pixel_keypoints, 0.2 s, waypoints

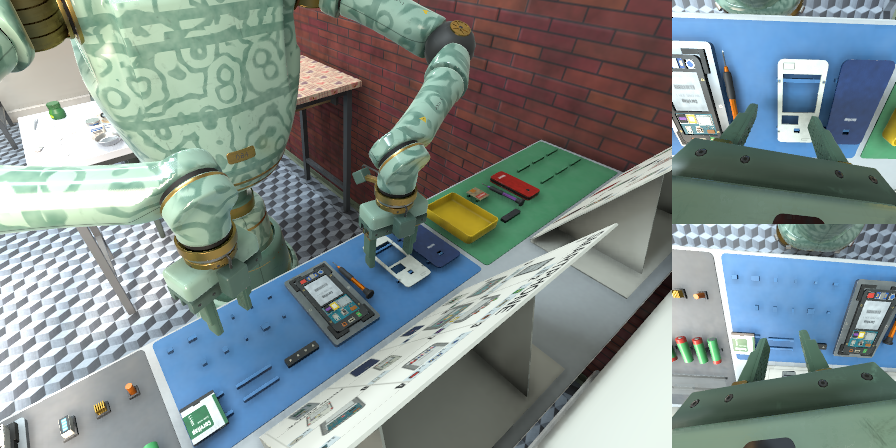R -150 126 530, 1 77 64, 60 -52 61, 42. L 101 56 709, 2 77 64, 91 -28 31, 71. Base. Camera 542, -1 -76 -64

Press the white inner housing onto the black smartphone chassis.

R375539501377652500410609501 L565464525576524530542554514 B500500500
